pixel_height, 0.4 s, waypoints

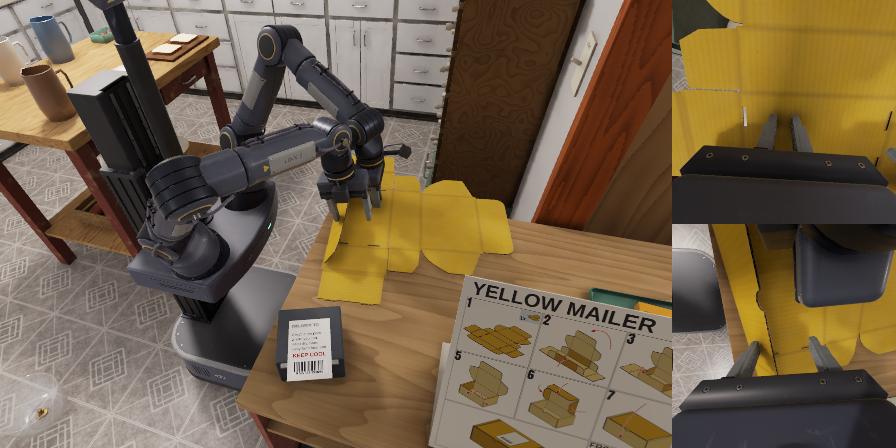R 7 649 691, 18 98 -3, 96 -18 -21, 71. L 77 694 798, 15 99 -4, -21 0 -98, 20. Base. Camera 710, -4 70 71, 100 5 0

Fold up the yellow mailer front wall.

R346216053501500508460 L375201009500500501501
